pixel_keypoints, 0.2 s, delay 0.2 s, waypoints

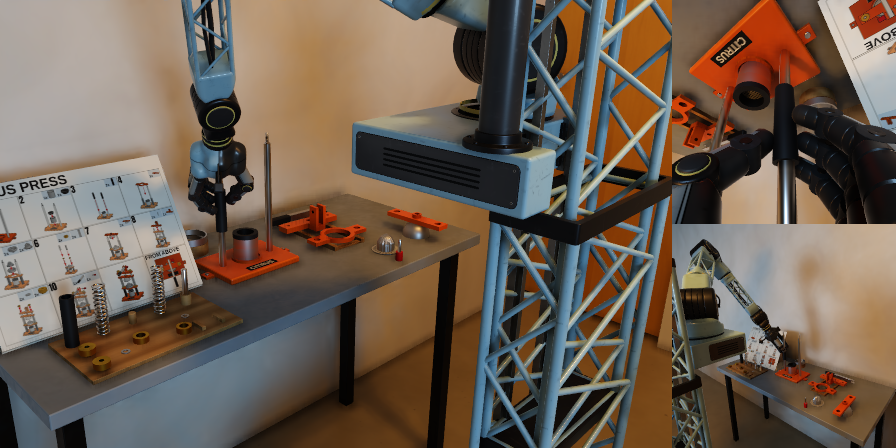R -252 -60 1478, -10 60 80, -99 -1 -12, 20, tips 0 -22 175, 30 16 177, 0 22 178, -30 18 177. Base. Camera 629, 1 -94 -34

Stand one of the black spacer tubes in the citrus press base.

R385447516392500514380499515t500503499i500500500m500493497r500500500 B500500500
